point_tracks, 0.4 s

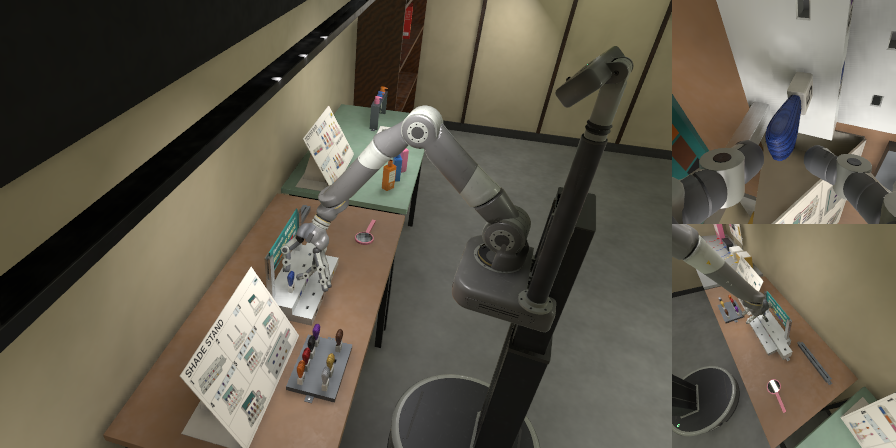R -141 158 1665, -48 86 15, 86 50 -11, 28, tips 0 -27 176, 30 123 158, 0 25 178, -30 123 159. Base. Camera 2100, 3 -81 -58
0: (310.3, 239.1, 1.647)
1: (287.6, 265.8, 1.668)
2: (299.6, 273.0, 1.662)
3: (0.000, -0.027, 0.176)
4: (0.030, 0.123, 0.158)
5: (0.000, 0.025, 0.178)
6: (-0.030, 0.123, 0.159)
base: (0.000, 0.000, 0.000)

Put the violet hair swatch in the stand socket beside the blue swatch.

0: (321.1, 242.0, 1.588)
1: (297.6, 269.9, 1.609)
2: (310.4, 277.4, 1.603)
4: (0.030, 0.124, 0.158)
6: (-0.030, 0.124, 0.158)
